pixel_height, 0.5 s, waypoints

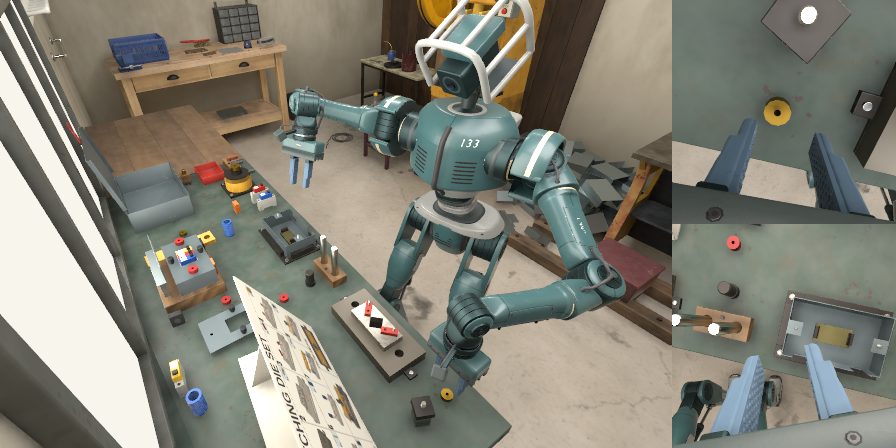R -118 536 899, -16 95 -27, -85 1 53, 34. L 217 729 409, -1 100 0, -58 -1 81, 44. Base. Camera 788, -2 61 79, 100 3 0

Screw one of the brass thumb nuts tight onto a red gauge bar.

R299181252 L447393015 B500500500
